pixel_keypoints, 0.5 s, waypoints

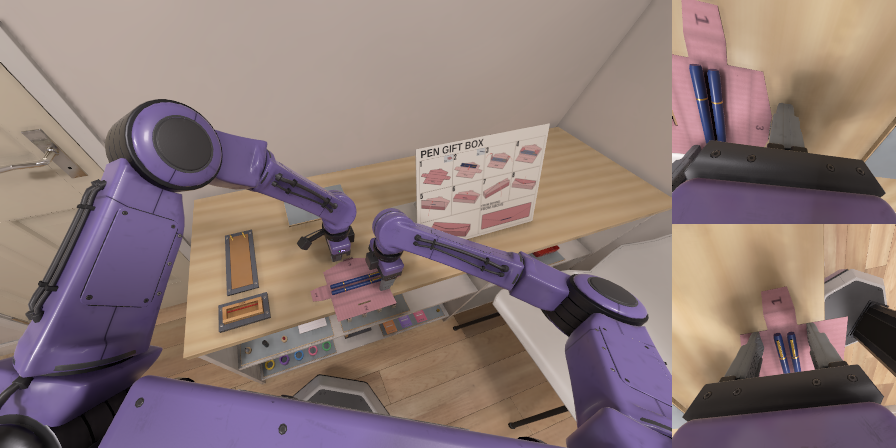R 121 140 677, 0 62 79, 29 75 -59, 62. L 0 95 714, 0 61 79, -29 -76 59, 0. Base. Head 8 52. Camera 1412, 0 -62 -79

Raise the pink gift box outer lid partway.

R549542509536555511548598504 L500513486499545488501553487 B500500500
